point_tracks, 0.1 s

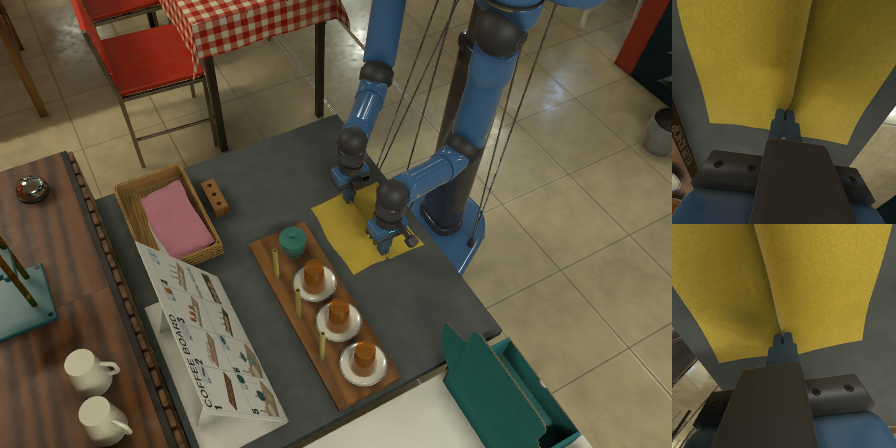R 35 -76 1692, -3 60 80, -89 36 -30, 2. L 125 65 1592, -3 60 80, 88 -35 30, 2. Base. Camera 2130, 3 -59 -81
0: (349.5, 167.8, 1.596)
1: (350.9, 194.8, 1.695)
2: (344.0, 197.5, 1.689)
10: (386.7, 220.2, 1.496)
11: (385.5, 245.8, 1.595)
12: (378.5, 248.8, 1.588)
base: (0.000, 0.000, 0.000)

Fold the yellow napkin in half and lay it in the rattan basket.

0: (349.5, 167.9, 1.596)
1: (350.3, 194.8, 1.695)
2: (344.1, 197.3, 1.690)
10: (387.0, 220.4, 1.494)
11: (385.5, 246.1, 1.594)
12: (379.0, 248.8, 1.587)
